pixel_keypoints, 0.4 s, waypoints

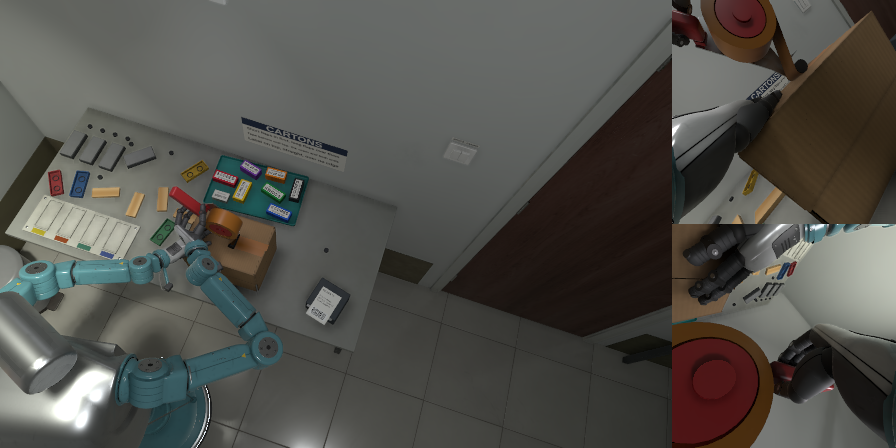R -419 -48 1506, 27 -86 43, -95 -17 26, 15, tips 6 29 123, 21 56 123, 4 63 125. L -475 83 1701, 25 6 97, -63 77 11, 30, tips 56 -104 74, 27 -143 97, 4 -153 102. Base. Camera 1758, 8 -40 -91

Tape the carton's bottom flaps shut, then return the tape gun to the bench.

R342524502361473503355472501t522528490i499490496m500487494 L340548471353555473360541475t500499501i499501500m500502502 B500501500
